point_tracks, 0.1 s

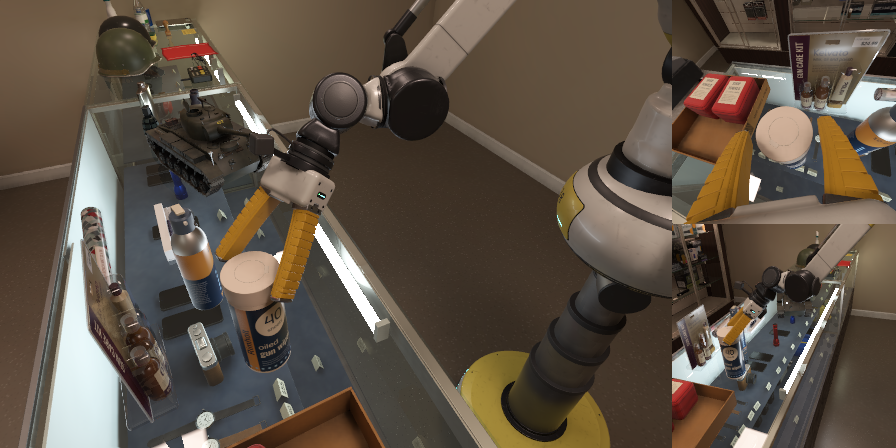R -116 74 528, -45 89 3, -76 -40 52, 94. Camera 570, -1 -78 -63
0: (289.1, 198.2, 0.524)
1: (278.2, 298.0, 0.499)
2: (224.3, 258.5, 0.558)

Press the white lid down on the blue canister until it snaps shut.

0: (289.1, 194.1, 0.520)
1: (277.3, 294.6, 0.493)
2: (223.0, 254.9, 0.552)
